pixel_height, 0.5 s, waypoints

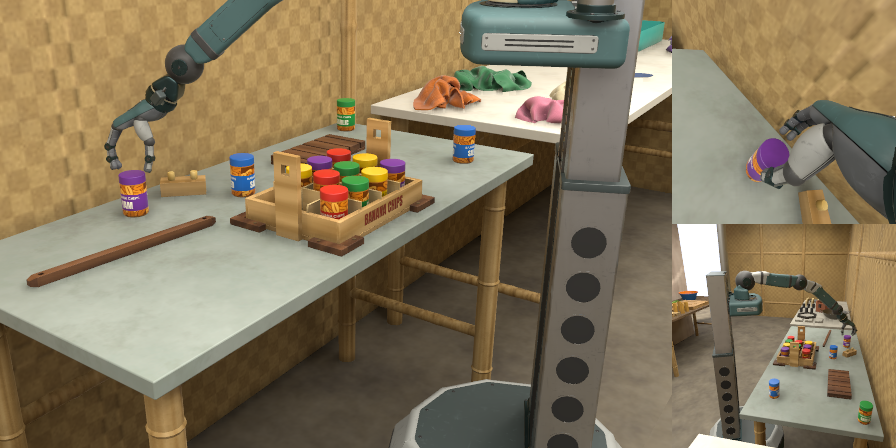R -423 463 1494, -5 98 -17, -95 0 32, 61, tips 15 9 124, 21 85 125, 4 85 125. Base. Camera 572, 0 37 93, 100 1 0

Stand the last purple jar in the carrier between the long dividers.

R131174086500500500501t500500500i500501500m500501500 B500500500
